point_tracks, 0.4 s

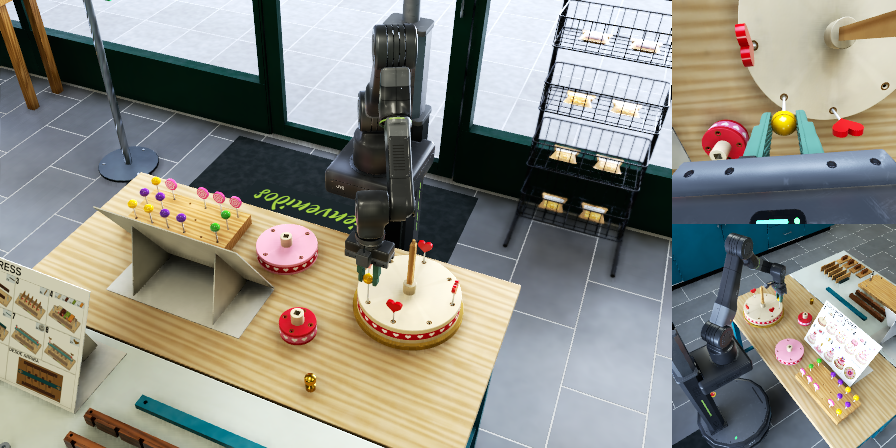R 81 134 1673, 1 76 65, 90 28 -34, 27. Base. Camera 1346, -1 -76 -65
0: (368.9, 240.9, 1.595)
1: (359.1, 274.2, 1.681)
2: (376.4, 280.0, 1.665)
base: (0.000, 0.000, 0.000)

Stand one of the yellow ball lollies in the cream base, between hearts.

0: (368.8, 248.4, 1.611)
1: (363.9, 282.7, 1.692)
2: (371.5, 285.3, 1.685)
